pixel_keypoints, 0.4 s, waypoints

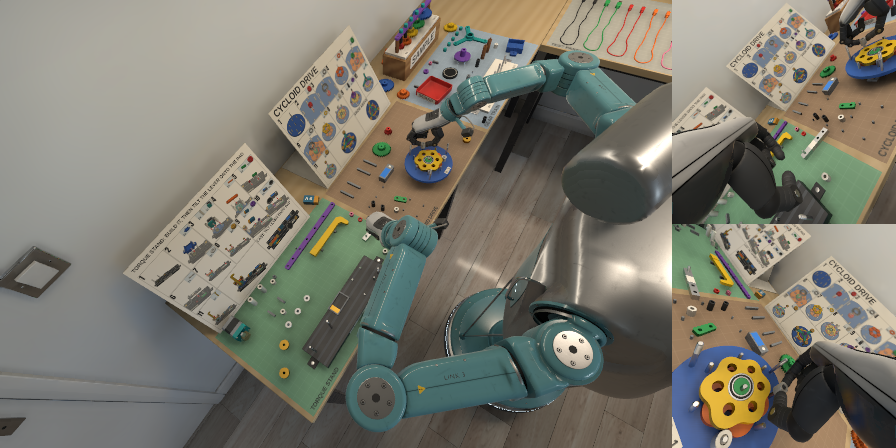R 268 -243 1062, 10 47 88, -97 -15 19, 2, tips 18 34 106, 18 57 108, 6 44 65. L 118 40 866, 13 47 87, 62 65 -44, 10, tips 17 -29 106, 18 -65 107, 6 -43 74. Base. Camera 916, -13 -47 -87

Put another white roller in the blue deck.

R590340504586383504582382502t500501499i500496498m500500500 L545488500548526502542517498t500500500i500500500m500500499 B500500500
